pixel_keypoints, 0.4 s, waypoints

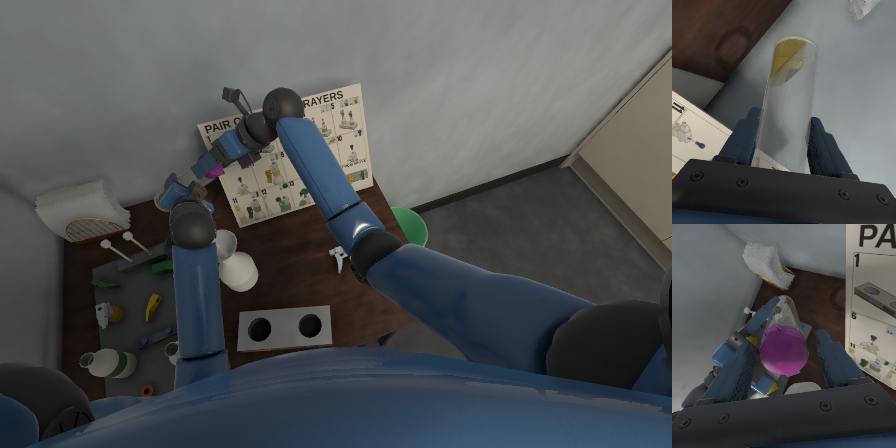R -269 -127 702, -78 36 51, 35 -42 84, 70. L -359 -87 760, -45 -45 77, -63 -46 -63, 52. Base. Camera 830, 0 -47 -88

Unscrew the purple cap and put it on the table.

R411370500366416519385406482 L353475499336433503360453495 B500500500
